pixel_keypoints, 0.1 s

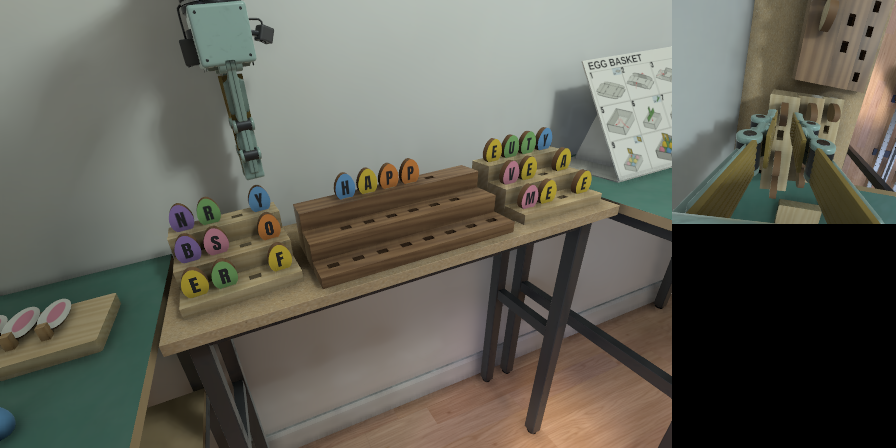R -155 -110 614, 13 89 44, 37 37 -85, 21. Base. Camera 1144, -11 -89 -44

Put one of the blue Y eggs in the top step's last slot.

R399307501413407502417414502 B500500500
